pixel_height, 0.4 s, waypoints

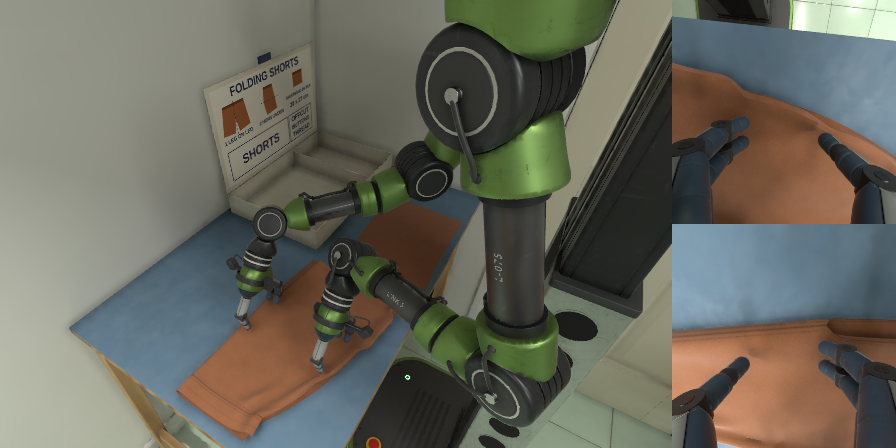R -163 772 585, 0 100 0, 52 0 86, 75, tips 0 -47 146, 12 45 147, -12 45 147. L 8 772 480, 0 100 -1, -52 0 -85, 75, tips 0 46 146, 12 -45 147, -12 -45 147. Base. Camera 822, 1 65 76, 100 -2 0

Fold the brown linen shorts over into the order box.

R261315028500500500501t500500500i500500500m500500500 L331355028501501501501t500500500i500500500m500499500 B500500500
